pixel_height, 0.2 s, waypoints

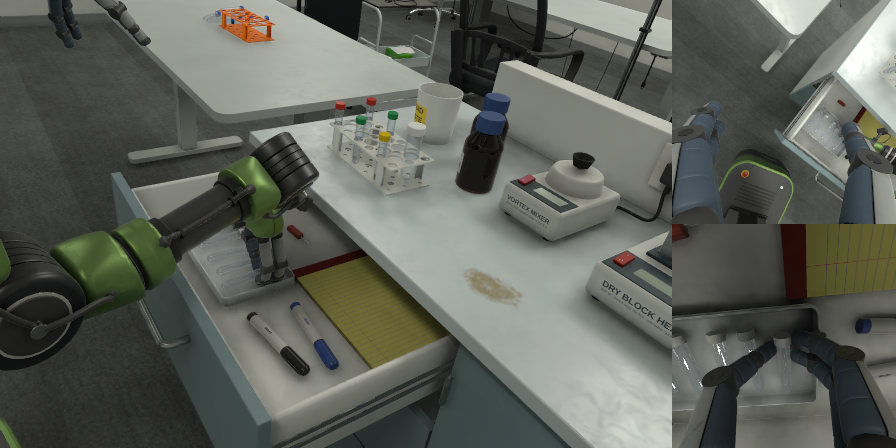R -64 567 707, 4 100 3, 54 0 -84, 14, tips 0 -17 146, 12 16 147, -12 14 146. L -347 272 903, 31 89 32, 91 -18 -38, 126, tips 0 75 145, 12 -74 147, -12 -74 147. Camera 590, 6 55 83, 99 -10 0

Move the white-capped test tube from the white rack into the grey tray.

R261268024500500500510t500494500i500506500m500507500 L103035319
